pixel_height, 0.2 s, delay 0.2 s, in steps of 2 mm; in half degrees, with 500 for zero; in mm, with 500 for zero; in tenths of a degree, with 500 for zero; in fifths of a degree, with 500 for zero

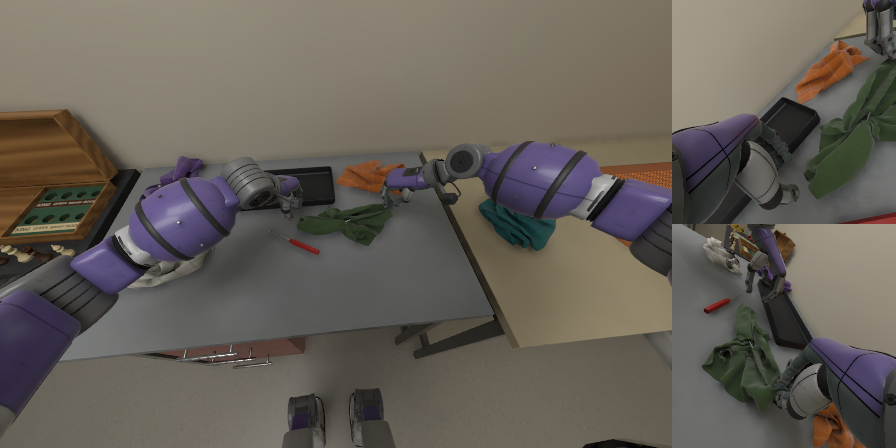R 155 479 403, -6 100 3, -86 -7 50, 0, tips 17 46 121, 23 56 126, 6 51 123, -10 43 56. L -116 475 381, 0 100 0, -21 0 -98, 30, tips 15 -24 124, 24 -69 125, 7 -70 125, -10 -40 66. Base. Head -5 55. Camera 1342, 0 82 58, 100 0 0

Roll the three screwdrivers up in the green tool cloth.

R391204431t501518491i497485494m499492496r500500500 L300213422501486500501t500500500i500499500m500500500r500500500
